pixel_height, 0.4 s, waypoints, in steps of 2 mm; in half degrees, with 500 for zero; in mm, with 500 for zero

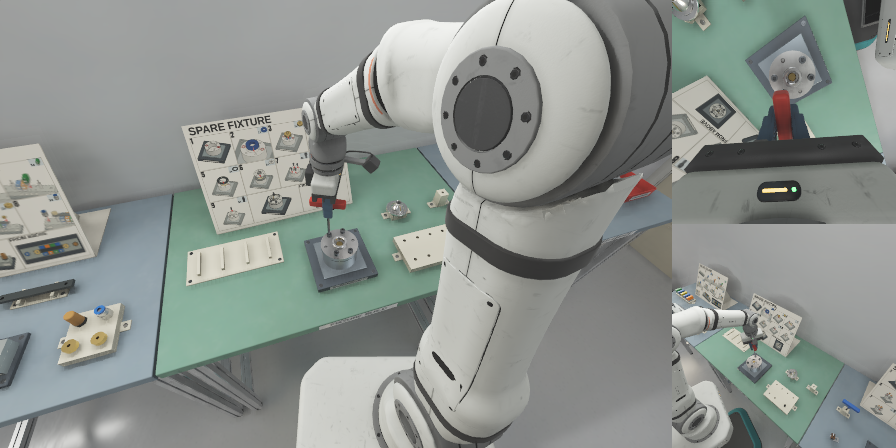R -16 465 444, 0 100 0, -16 0 -99, 17. Camera 1489, 0 76 65, 100 0 0

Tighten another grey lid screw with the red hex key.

R328208512500388501483
